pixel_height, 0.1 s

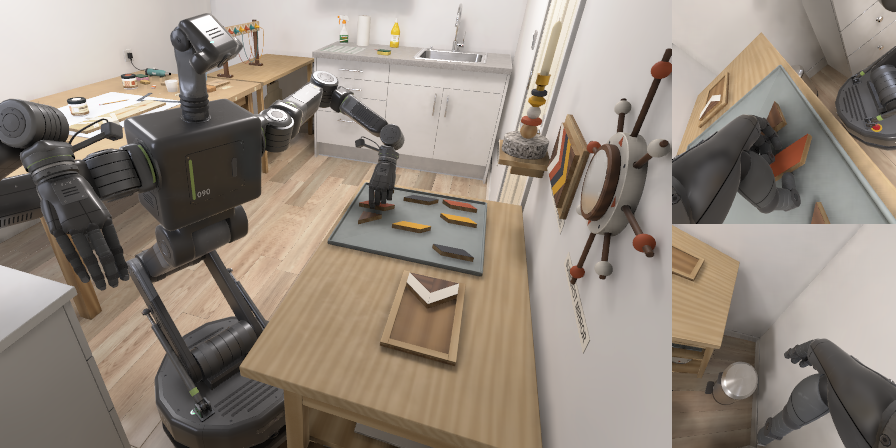R -360 404 535, 0 100 0, 71 0 -71, 96, tips 15 -12 123, 21 106 124, 4 106 125, -13 107 122, -28 104 102. L 142 649 1170, 0 100 0, 32 0 95, 22, tips 17 -21 107, 17 -72 108, 6 -43 74, -10 -40 66, -22 -39 59. Base. Camera 663, 1 53 85, 100 -2 0

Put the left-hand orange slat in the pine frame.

R104258258 L375205014500500500501t500500500i500500500m500500499r500500500l500500500 B500500500
